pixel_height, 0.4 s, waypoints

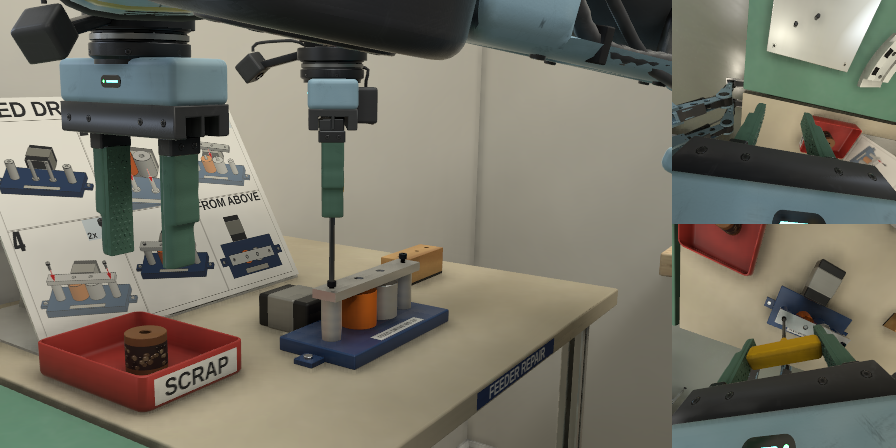R -4 121 784, 0 100 0, -2 0 100, 79. L -126 109 506, -1 100 1, -81 -1 59, 50. Base. Camera 289, 0 19 98, 100 0 0

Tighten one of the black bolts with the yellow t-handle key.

R331198167500603501490 L146240181 B500500500
